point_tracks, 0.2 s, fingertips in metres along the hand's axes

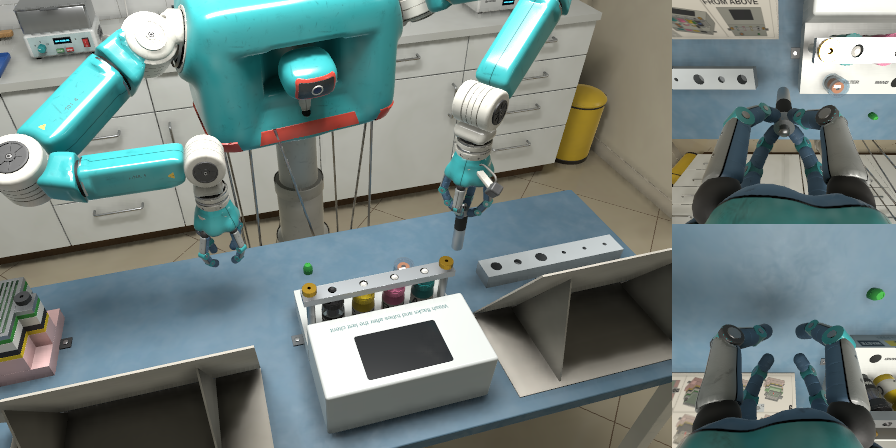R -217 56 1029, 1 76 65, 86 33 -40, 38, tips 0 -26 123, 26 0 123, 0 26 123, -26 0 123. L 237 -27 988, 2 76 65, -51 57 -65, 15, tips 0 14 121, 14 0 121, 0 -14 120, -14 0 120. Base. Camera 838, -2 -76 -65
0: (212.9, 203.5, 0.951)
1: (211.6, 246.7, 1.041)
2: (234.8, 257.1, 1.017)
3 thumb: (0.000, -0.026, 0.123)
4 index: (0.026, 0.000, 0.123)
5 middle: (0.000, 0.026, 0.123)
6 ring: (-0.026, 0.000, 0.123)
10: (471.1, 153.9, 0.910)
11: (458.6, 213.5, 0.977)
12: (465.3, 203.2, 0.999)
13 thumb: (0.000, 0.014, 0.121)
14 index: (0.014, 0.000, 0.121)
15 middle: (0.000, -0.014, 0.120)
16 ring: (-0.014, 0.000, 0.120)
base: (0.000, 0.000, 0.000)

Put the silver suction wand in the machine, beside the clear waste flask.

0: (212.8, 203.4, 0.951)
1: (211.4, 246.6, 1.041)
2: (234.9, 257.1, 1.017)
10: (443.3, 153.6, 0.895)
11: (434.0, 211.9, 0.966)
12: (438.2, 206.0, 0.979)
13 thumb: (0.000, -0.012, 0.101)
14 index: (-0.022, 0.000, 0.088)
15 middle: (0.000, 0.022, 0.089)
16 ring: (0.022, 0.000, 0.090)
